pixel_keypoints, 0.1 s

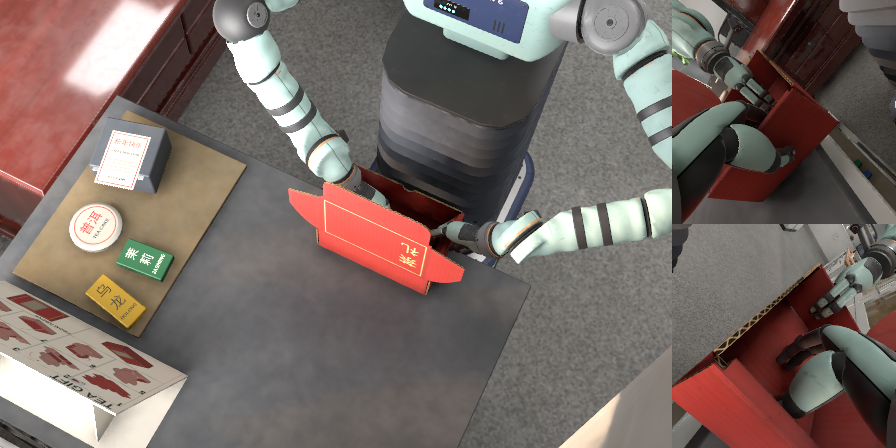R 62 -11 1770, -5 50 86, 90 40 -18, 40, tips 13 13 104, 18 65 105, 4 65 105. L 218 47 1723, -12 45 89, 88 46 -11, 17, tips 14 -43 101, 18 -72 106, 3 -73 105. Base. Camera 2420, 0 -42 -91

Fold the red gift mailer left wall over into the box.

R536442503515481503546502503t500500500i501505501m500500500 L632494499621541499611533498t505473479i499528495m500512498 B500500500
